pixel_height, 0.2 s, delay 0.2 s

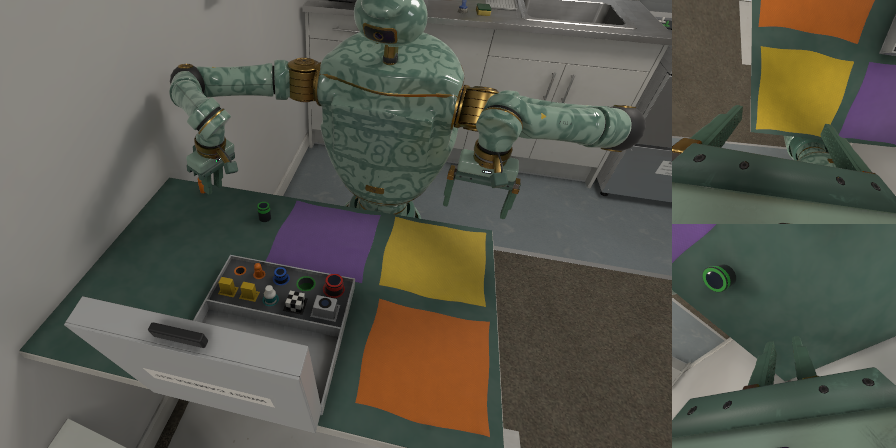R -304 667 844, -17 98 13, -56 1 -83, 24. L 309 590 686, 0 100 0, -95 0 33, 110. Base. Camera 798, 1 69 73, 100 -1 0

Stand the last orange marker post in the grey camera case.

R212184130500500500516 L474205208 B500500500
